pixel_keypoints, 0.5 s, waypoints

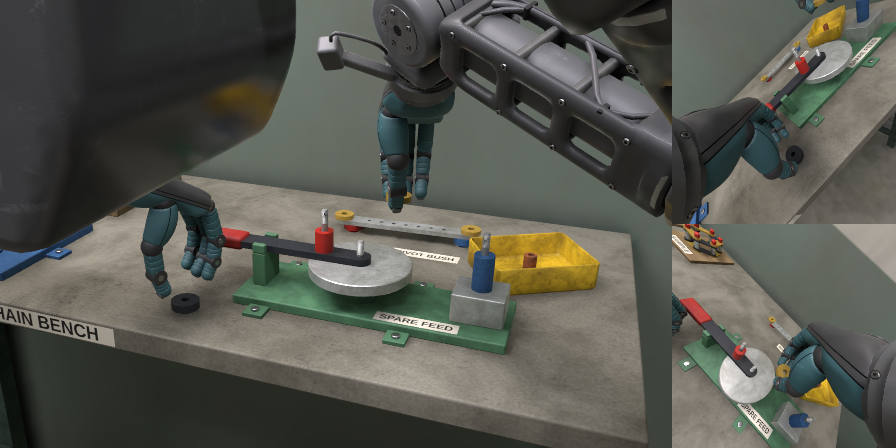R 63 -31 732, -2 93 37, 4 -37 93, 19, tips 15 32 124, 21 65 125, 4 66 125, -12 62 121. L -166 57 764, -2 93 37, -60 29 -75, 42, tips 15 -18 124, 21 -75 125, 4 -75 126, -13 -75 122. Base. Camera 383, 1 -93 -38

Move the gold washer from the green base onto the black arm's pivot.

R525341540522509548522496528t499508498i500495498m500496498r500501500 L341420500325592498370561502t500500500i500500500m500500500r500501500 B500500500
